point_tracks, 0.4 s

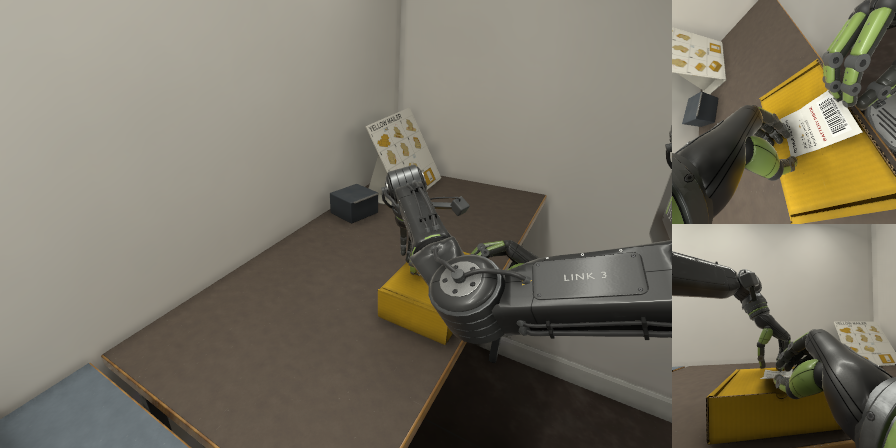R 289 98 832, -89 36 27, -29 -92 26, 10, tips 14 35 124, 21 58 125, 4 62 125, -13 62 121, -27 65 109. L 181 91 893, -6 95 30, -47 24 -85, 30, tips 15 -24 124, 22 -70 125, 4 -69 126, -13 -70 122, -27 -72 109. Base. Camera 1396, -4 -88 -46
0: (534.2, 250.3, 0.800)
1: (477.5, 277.2, 0.828)
2: (471.9, 263.3, 0.836)
3: (0.014, 0.035, 0.124)
4: (0.021, 0.058, 0.125)
5: (0.004, 0.062, 0.125)
6: (-0.013, 0.062, 0.121)
7: (-0.027, 0.065, 0.109)
10: (423.2, 211.9, 0.857)
11: (412.8, 267.5, 0.872)
12: (419.6, 260.1, 0.915)
13: (0.015, -0.024, 0.124)
14: (0.022, -0.070, 0.125)
15: (0.004, -0.069, 0.126)
16: (-0.013, -0.070, 0.122)
17: (-0.027, -0.072, 0.109)
base: (0.000, 0.000, 0.000)

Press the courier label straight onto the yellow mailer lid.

0: (552.2, 254.1, 0.783)
1: (494.1, 282.5, 0.810)
2: (487.3, 265.9, 0.819)
3: (0.015, 0.032, 0.124)
4: (0.021, 0.062, 0.125)
5: (0.004, 0.061, 0.125)
6: (-0.013, 0.063, 0.121)
10: (423.3, 215.5, 0.859)
11: (412.3, 271.6, 0.869)
12: (419.9, 263.4, 0.918)
13: (0.015, -0.025, 0.124)
14: (0.021, -0.080, 0.127)
15: (0.004, -0.073, 0.126)
